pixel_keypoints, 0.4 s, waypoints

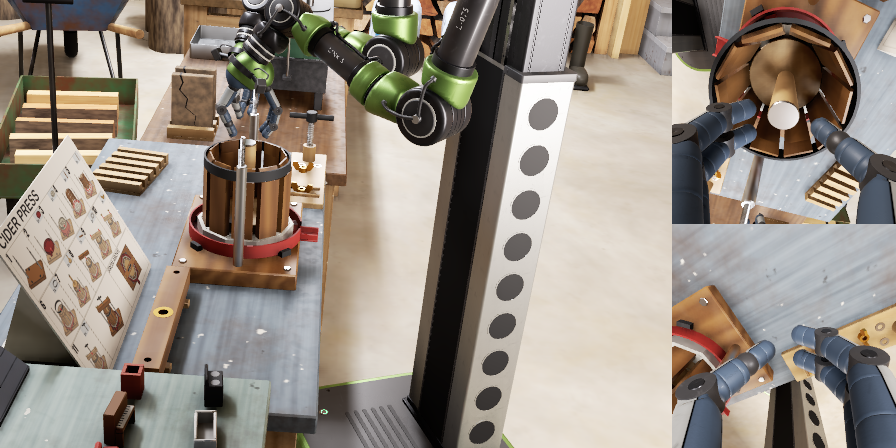R -208 -256 2057, -8 89 44, 38 -38 84, 14, tips 0 -16 145, 12 15 147, -12 15 147. L -169 -185 1785, -7 88 47, -97 6 -25, 45, tips 0 31 145, 12 -31 147, -12 -31 147. Base. Camera 905, 8 -89 -44

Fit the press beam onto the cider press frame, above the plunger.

R409251500404331501409326499t500500500i500500500m500500500 L414266499394355498430353499t500500500i500500500m500499500 B500500500
